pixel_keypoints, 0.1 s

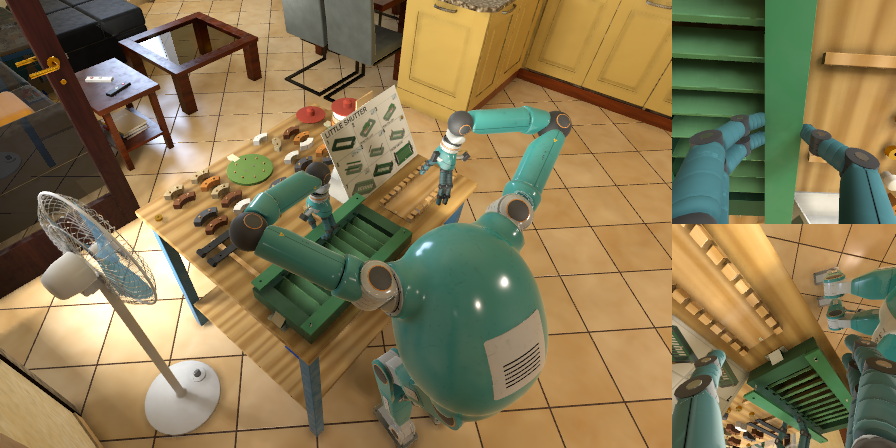R 315 -127 1393, -19 70 69, 29 71 -64, 126, tips 0 -75 145, 12 74 146, -12 74 147. L -52 19 1380, 0 68 73, -76 -48 44, 34, tips 0 25 145, 12 -26 146, -12 -26 146. Base. Camera 1122, 0 -67 -74

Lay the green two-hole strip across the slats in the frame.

R608396500t500500500i500500501m500500500 L482470505479505502487513507t500474490i500522493m500522493 B500500500
